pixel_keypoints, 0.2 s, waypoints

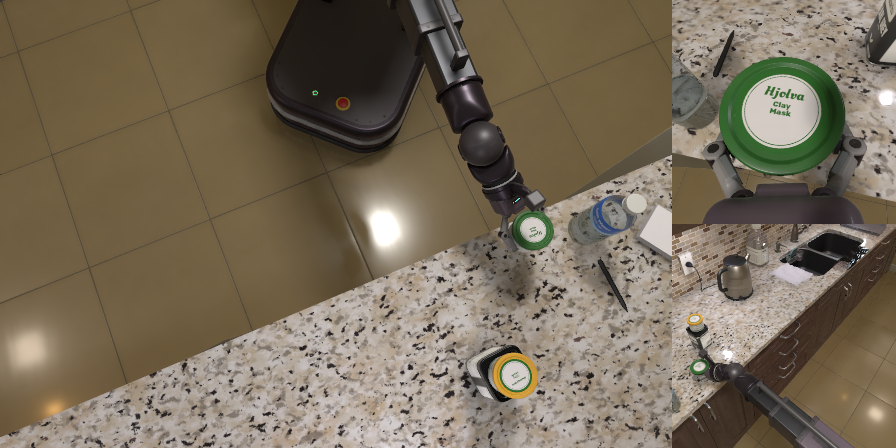R 341 23 1023, 51 80 32, -81 57 -13, 61. Camera 2020, 0 -22 -98

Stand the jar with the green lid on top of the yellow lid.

R667429472711495475679531476
